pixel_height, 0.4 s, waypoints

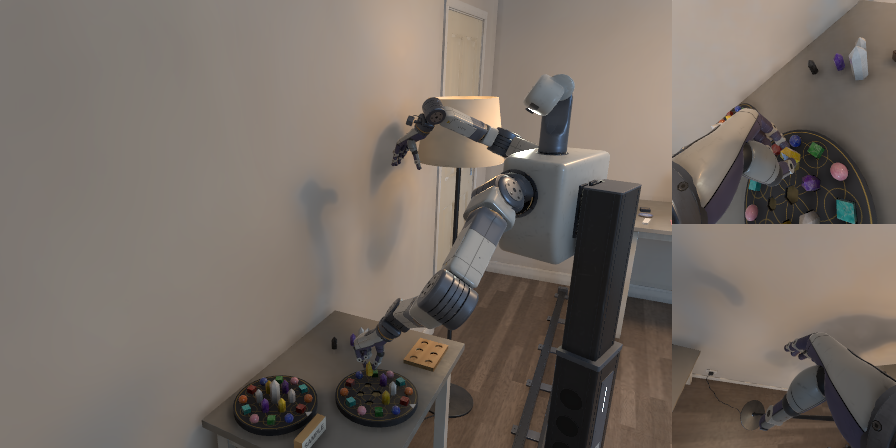R 251 313 1724, 0 100 0, -66 0 75, 96, tips 15 -12 123, 21 106 124, 4 106 125, -13 107 122, -28 104 102. L 81 812 1208, 0 100 0, 87 0 -49, 5, tips 15 -32 123, 16 -60 125, 7 -45 63, -10 -43 56, -22 -42 51. Camera 886, -1 30 95, 100 2 0

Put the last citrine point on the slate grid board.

R405164572500500500500 L367370063500502501495t501489496i502512496m500500500r500500500l501501500
